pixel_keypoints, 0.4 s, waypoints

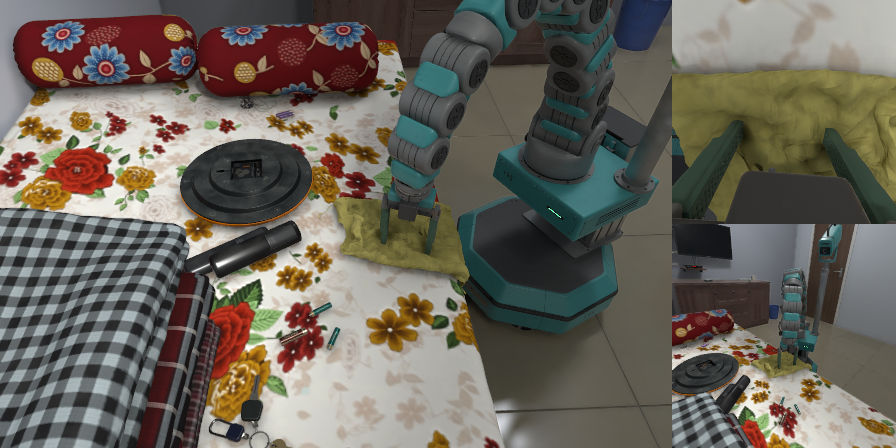R 139 37 1040, 1 71 70, -95 -22 23, 78. Camera 771, -1 -71 -70

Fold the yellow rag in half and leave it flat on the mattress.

R578463501595543495550517507
